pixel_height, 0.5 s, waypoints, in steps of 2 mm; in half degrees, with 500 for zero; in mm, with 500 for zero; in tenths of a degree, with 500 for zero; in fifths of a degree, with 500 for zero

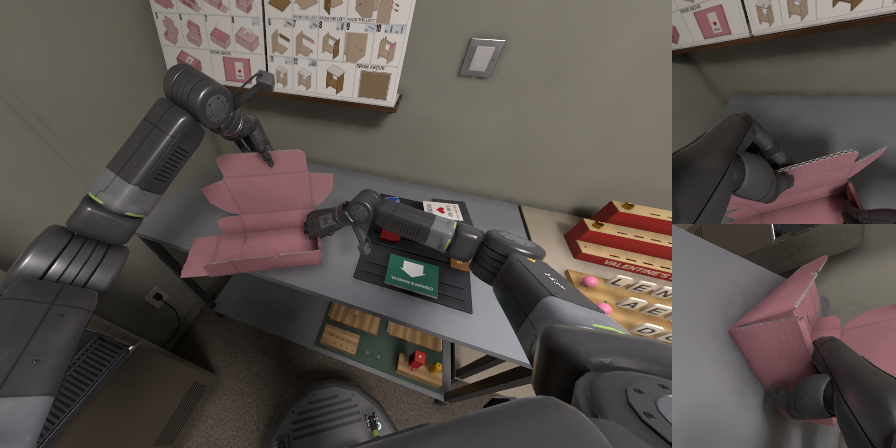R -48 550 469, -13 86 50, -97 0 -25, 4, tips 22 43 124, 21 62 127, 4 61 126, -13 59 120, -28 62 110. L -159 299 503, 33 94 10, 27 1 -96, 0, tips 9 -35 125, 20 -45 124, 4 -49 123, -12 -51 122, -26 -53 108. Base. Head -12 44. Camera 1381, 1 73 68, 100 -1 0

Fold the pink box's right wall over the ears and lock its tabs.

R338235415500496500496t498514495i499490497m501495498r501493497l500500500 L294160541501496501500t507461481i498523487m501504497r501506497l500502499 B500500500
